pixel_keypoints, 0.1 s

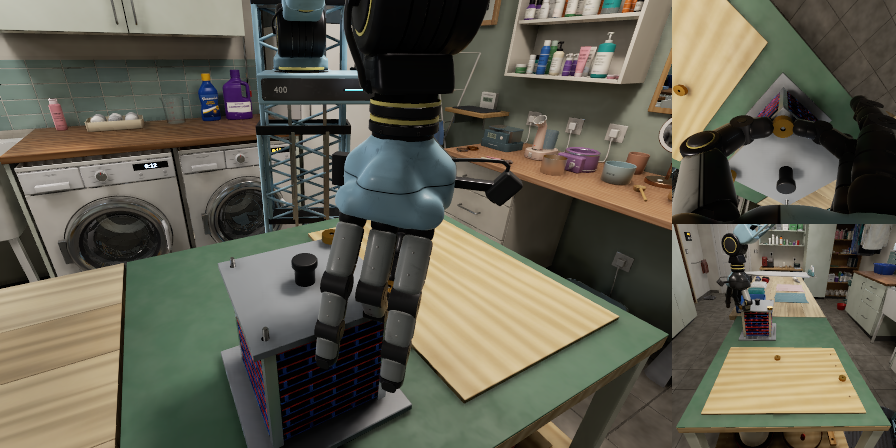R 57 78 387, -1 90 44, -39 40 -83, 22, tips 0 -25 158, 30 95 176, 0 20 160, -30 95 176. Base. Camera 413, 1 -90 -44

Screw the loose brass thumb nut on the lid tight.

R560450499553593484548614514t500502499i500500500m500497499r500500500 B500500500
